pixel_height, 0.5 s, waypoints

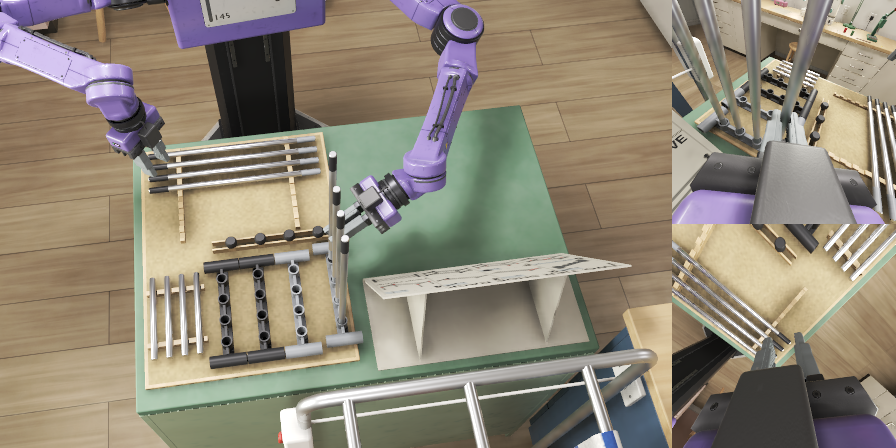R -343 1182 770, 17 98 -10, -50 0 -87, 30. L 5 1214 632, -81 37 -45, -49 0 87, 11. Base. Camera 1357, 1 88 47, 100 -1 0

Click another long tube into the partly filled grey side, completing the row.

R154161175 L333243102500500500489 B500500500
